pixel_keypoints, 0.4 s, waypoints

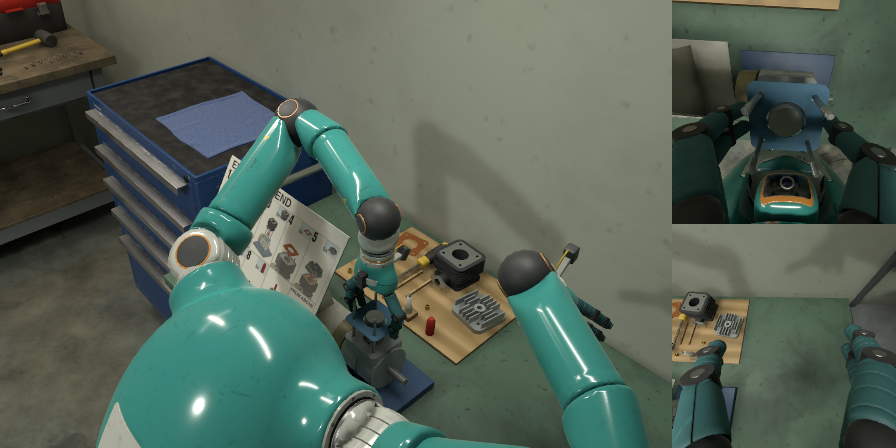R 365 135 1010, 49 28 83, 71 42 -56, 126, tips 0 -75 146, 12 74 147, -12 74 147. L 72 174 1165, 1 78 62, 65 47 -59, 81, tips 0 52 145, 12 -46 147, -12 -46 147. Base. Camera 1017, 0 -80 -60

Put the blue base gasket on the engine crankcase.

R705601500682590500763656500t500500500i500500500m500500500 L539592522552678524521641516t500496501i500503500m500503500 B500500500
